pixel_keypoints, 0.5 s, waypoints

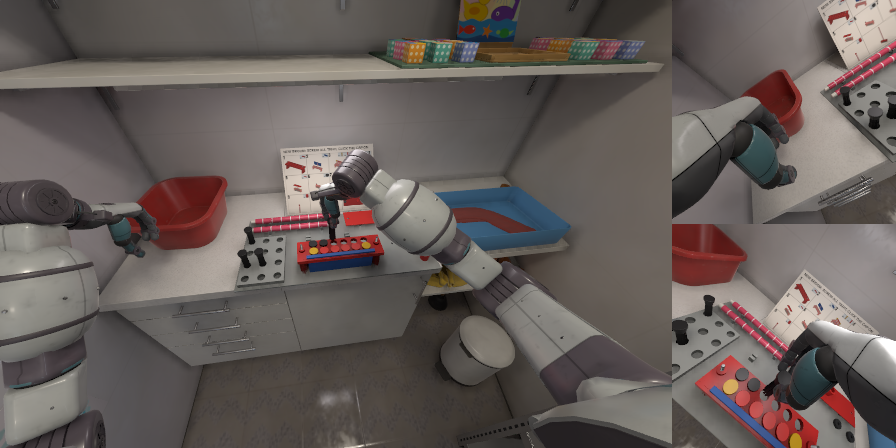R -16 -16 735, 0 75 66, -34 -62 70, 23, tips 21 35 153, 30 79 154, 6 77 154. L -535 53 626, 0 75 66, 13 66 -74, 43, tips 21 -26 153, 30 -89 155, 6 -90 154. Base. Head -8 42. Camera 1551, 0 -74 -67

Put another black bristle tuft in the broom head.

R496449513497498520495490505t502509498i500494498m500497499 L282476501305538506314517496t500500500i500500500m500500500 B500500500
